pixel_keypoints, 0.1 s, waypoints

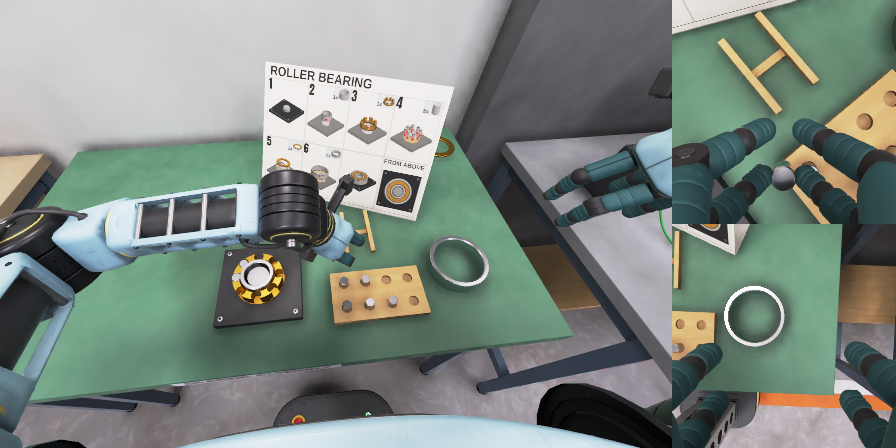R 331 -29 343, -5 32 95, 99 -12 9, 78, tips 19 -48 131, 19 47 131, -19 47 131, -19 -47 131. L 6 36 504, 25 24 94, 83 44 -34, 10, tips 18 13 131, 19 -13 131, -19 -15 132, -19 15 132. Base. Camera 538, 0 -60 -80

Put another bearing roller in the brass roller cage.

R876381501721473499792458502i500500500m500500500r500500500 L438499518473527517459517515t500500500i500500499m500507497r500493497 B500500500
